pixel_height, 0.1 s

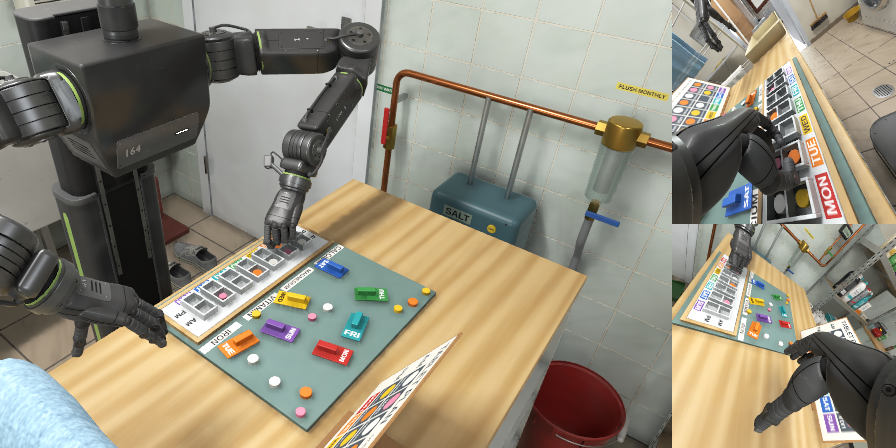R -255 539 497, 0 100 0, 92 0 39, 81, tips 13 -10 103, 18 89 104, 3 90 105, -11 90 102, -24 88 86. L -84 665 890, 0 100 0, 36 0 93, 10, tips 14 -23 90, 15 -54 91, 5 -37 57, -9 -35 51, -18 -34 46. Base. Camera 699, 3 57 82, 100 -5 0

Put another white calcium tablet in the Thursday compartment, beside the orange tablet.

R118339160t500500500r500500500 L288249047500500500501t500500500i500498500m500500503r500500502l500500500 B500500500
